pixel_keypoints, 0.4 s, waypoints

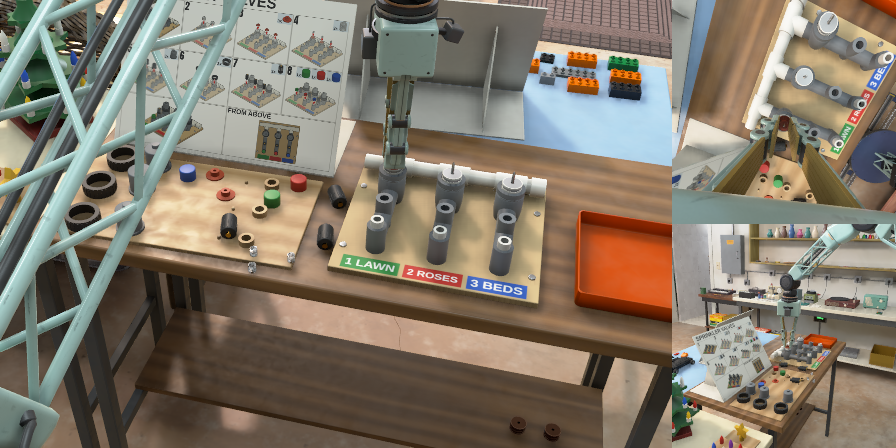R 94 -118 1339, -3 77 63, 3 63 -77, 19. Base. Camera 1662, 3 -77 -63

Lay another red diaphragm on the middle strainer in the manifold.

R562288498556372501558399495 B500500500
